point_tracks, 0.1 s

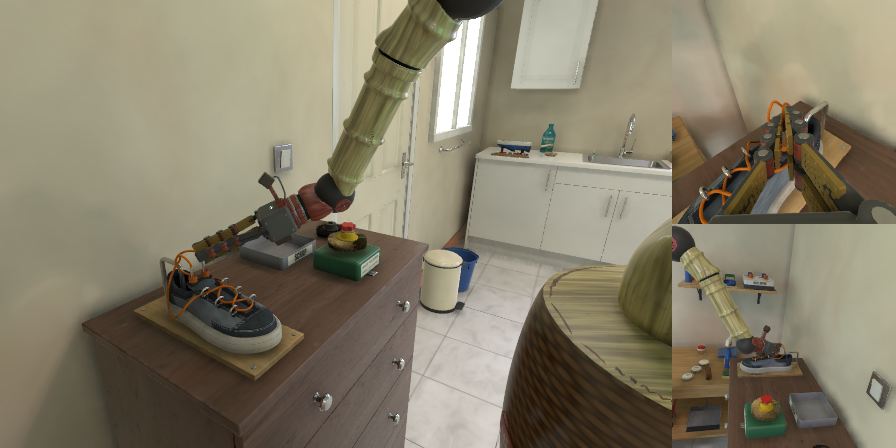R -251 55 706, -90 43 -11, -26 -32 91, 2. Base. Camera 440, 1 -94 -33
0: (262.1, 224.8, 0.719)
1: (204.6, 253.7, 0.696)
2: (205.3, 249.2, 0.716)
base: (0.000, 0.000, 0.000)

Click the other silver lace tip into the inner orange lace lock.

0: (262.1, 225.6, 0.719)
1: (204.7, 254.3, 0.697)
2: (205.3, 250.3, 0.715)
